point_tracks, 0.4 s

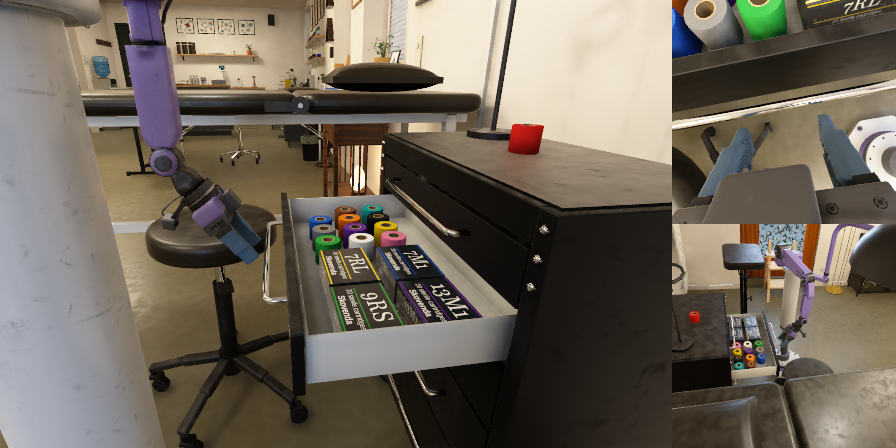R -167 46 706, 58 72 37, 15 36 -92, 66. Camera 346, 0 -93 -37
0: (206.1, 200.8, 0.662)
1: (251.3, 237.7, 0.746)
2: (248.2, 256.0, 0.667)

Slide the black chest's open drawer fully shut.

0: (215.3, 204.9, 0.667)
1: (258.9, 241.1, 0.752)
2: (256.9, 259.7, 0.673)
